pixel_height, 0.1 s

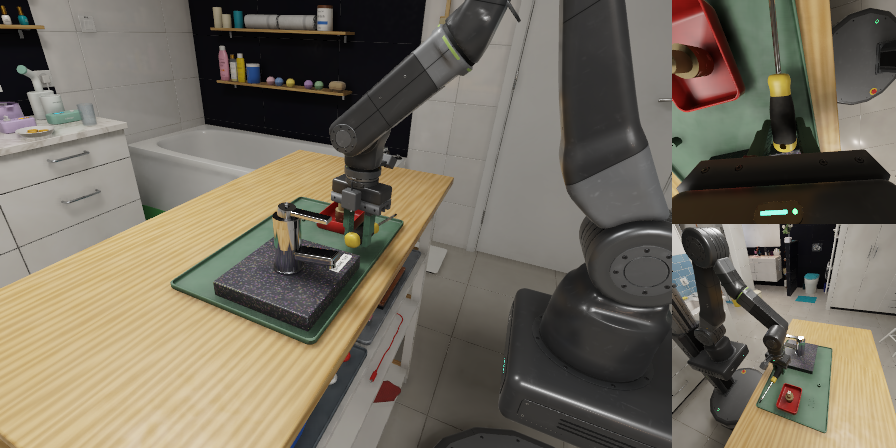R 55 377 659, -2 100 -2, 81 0 -59, 33. Base. Camera 419, 1 47 88, 100 -3 0

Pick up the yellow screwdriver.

R359229053496545504497 B500500500
